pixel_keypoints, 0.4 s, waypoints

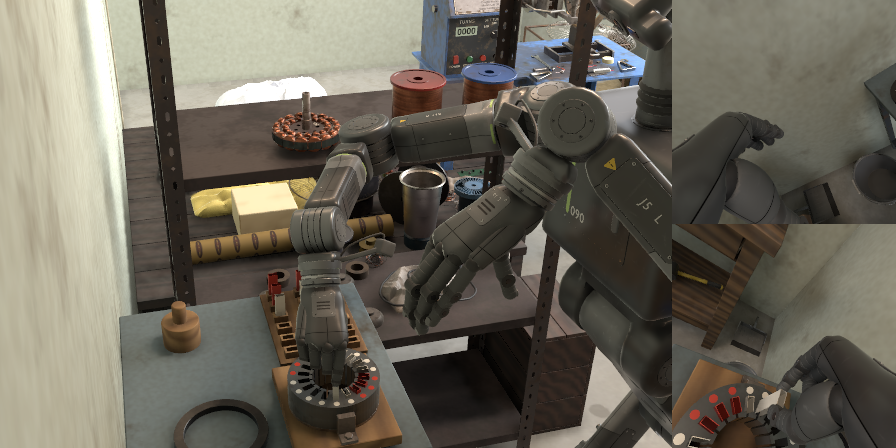R -1 229 1302, 3 86 50, 5 50 -86, 4, tips 15 34 124, 15 61 125, 7 45 63, -10 43 55, -22 42 51. L 137 82 917, 0 86 50, 94 -17 29, 96, tips 15 12 123, 21 -106 124, 4 -106 125, -13 -107 122, -28 -104 102. Camera 964, 0 -86 -50

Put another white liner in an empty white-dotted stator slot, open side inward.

R497625501499713500499725503t501509497i501491497m500500500r500500501l500500500 L633466500
